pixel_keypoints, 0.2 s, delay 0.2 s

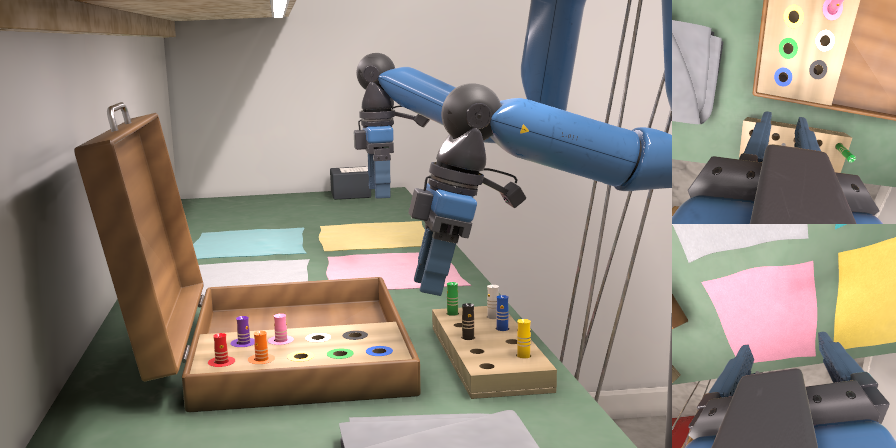R 86 -73 1616, 4 97 22, -8 -22 97, 94. L 123 73 1076, -22 96 20, -7 -22 97, 36. Base. Camera 449, -4 -97 -22

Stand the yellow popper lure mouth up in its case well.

R540353500 L680455484651579485661598484 B500500500
